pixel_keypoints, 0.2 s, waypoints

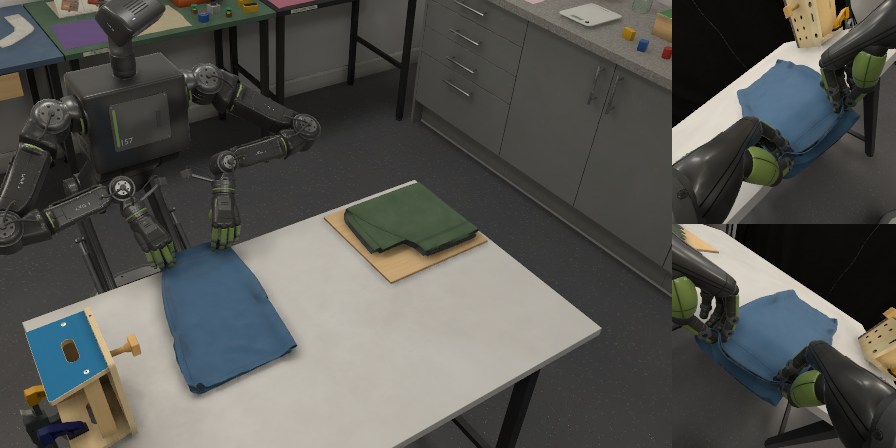R -445 95 1949, 17 77 62, 64 39 -66, 0, tips 12 45 123, 23 52 126, 4 59 123, -12 50 122, -27 52 110. L -330 56 2009, -18 86 48, -26 -51 82, 0, tips 19 -45 122, 23 -58 126, 4 -55 124, -12 -53 120, -28 -53 109. Base. Camera 1315, 5 -79 -62

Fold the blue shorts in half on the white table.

R319500500331548501336555498t506528486i495479490m500497499r500500500l500500500 L384472501379527500380532500t500478489i496518493m500507497r500500500l500501500 B500500500
